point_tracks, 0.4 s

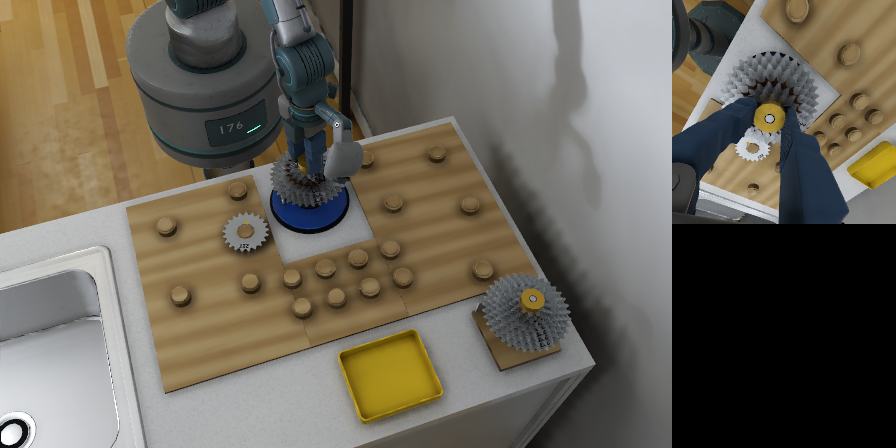R -42 -112 1293, 3 59 81, 66 59 -46, 35. Base. Camera 1160, 0 -55 -84
0: (308.4, 118.0, 1.197)
1: (303.2, 155.5, 1.306)
2: (322.1, 171.8, 1.281)
base: (0.000, 0.000, 0.000)

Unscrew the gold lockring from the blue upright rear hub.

0: (308.6, 117.3, 1.198)
1: (304.7, 157.4, 1.303)
2: (322.3, 167.7, 1.287)
